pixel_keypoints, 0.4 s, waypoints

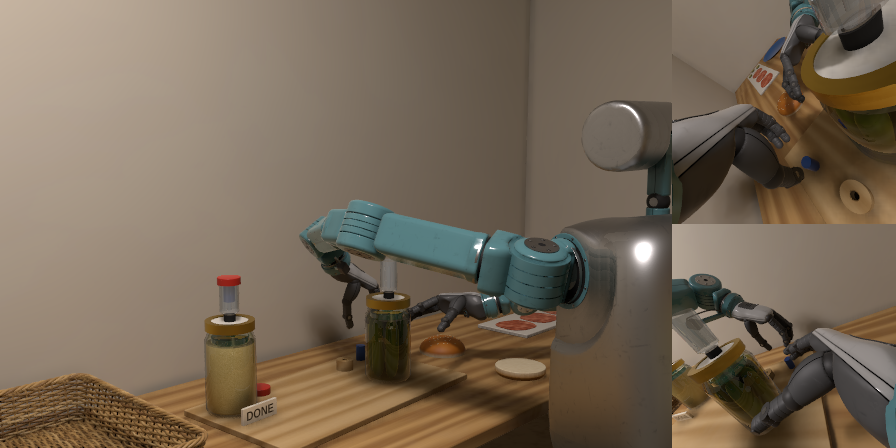R 186 208 1646, -78 41 -48, -56 -10 82, 96, tips 16 -12 123, 21 104 125, 4 106 126. L 55 213 1709, -2 99 16, -80 8 -59, 43, tips 15 -18 124, 21 -76 125, 4 -76 125. Base. Camera 529, -1 -99 -13

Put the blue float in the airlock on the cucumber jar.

R625606500t500500500i500501500m500500500 L525582503512665502536657505t500500500i501500500m500500500 B500500500
